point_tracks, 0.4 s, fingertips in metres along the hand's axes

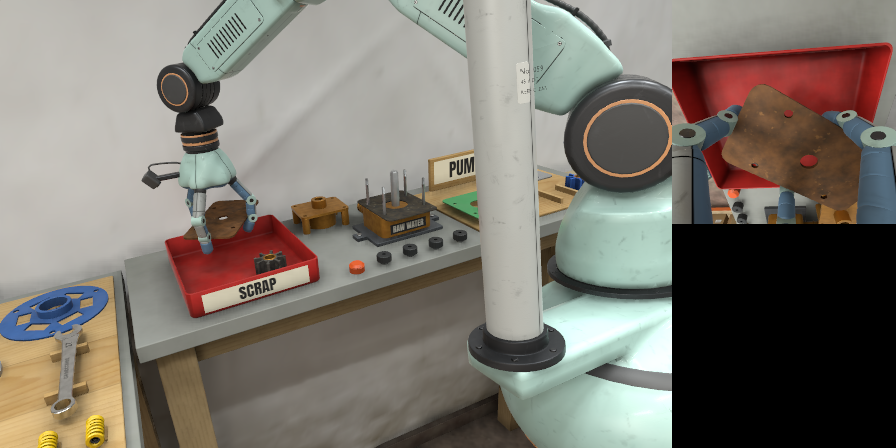R -206 14 891, 10 92 37, 15 -38 91, 88, tips 0 -55 148, 41 29 146, -42 29 146. Base. Camera 408, -9 -92 -38
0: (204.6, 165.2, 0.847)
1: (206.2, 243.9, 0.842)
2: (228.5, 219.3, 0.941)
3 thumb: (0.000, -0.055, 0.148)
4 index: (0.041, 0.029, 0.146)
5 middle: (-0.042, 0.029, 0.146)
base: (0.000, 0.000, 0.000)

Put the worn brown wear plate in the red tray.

0: (210.9, 194.8, 0.867)
1: (213.7, 269.8, 0.869)
2: (232.0, 246.6, 0.954)
3 thumb: (0.000, -0.050, 0.148)
4 index: (0.032, 0.026, 0.146)
5 middle: (-0.032, 0.025, 0.146)
